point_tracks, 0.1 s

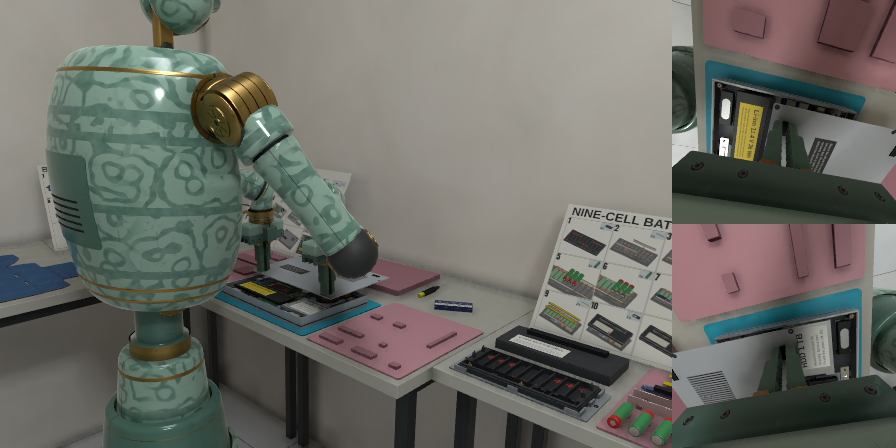R -20 150 1321, 2 97 24, -71 19 -68, 7. L -190 110 1486, 1 97 25, 70 -19 68, 7. Base. Camera 506, 1 -97 -22
0: (325.0, 237.7, 1.291)
1: (330.6, 285.8, 1.330)
2: (322.2, 288.9, 1.311)
10: (260.2, 220.5, 1.456)
11: (266.4, 263.7, 1.495)
12: (258.2, 266.1, 1.477)
base: (0.000, 0.000, 0.000)

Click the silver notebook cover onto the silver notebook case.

0: (311.1, 240.9, 1.268)
1: (316.0, 290.3, 1.303)
2: (309.6, 292.6, 1.290)
10: (247.6, 223.1, 1.432)
11: (253.1, 267.2, 1.469)
12: (246.8, 269.1, 1.455)
